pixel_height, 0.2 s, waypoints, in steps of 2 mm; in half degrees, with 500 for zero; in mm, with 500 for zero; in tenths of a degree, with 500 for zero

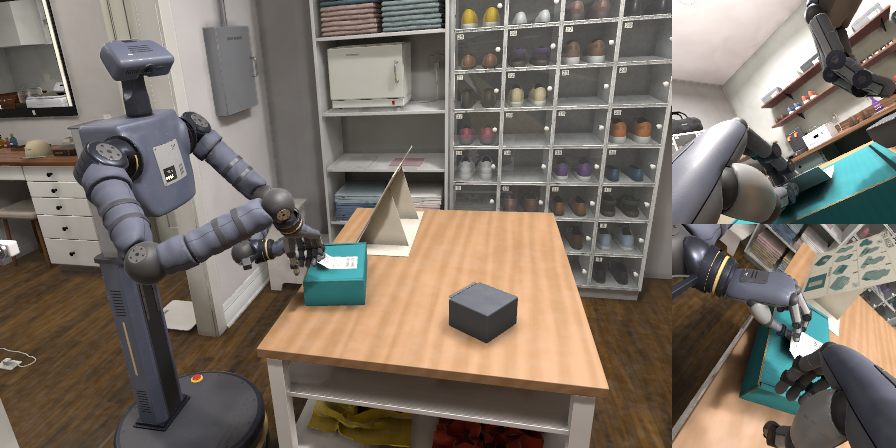R -130 544 1147, 1 100 -4, 33 3 94, 30, tips 15 24 124, 21 69 125, 4 69 125, -12 70 122, -28 72 109. L -87 584 1287, 85 52 -10, -53 85 -4, 0, tips 15 -40 123, 23 -50 125, 7 -52 124, -10 -43 56, -22 -42 51. Base. Camera 1523, -3 36 93, 100 7 0

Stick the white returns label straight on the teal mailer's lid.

R309260488500500500499t500500500i500500500l500499500 L319255469t502492497i498508497m499505497r500500500l500500500 B500500500
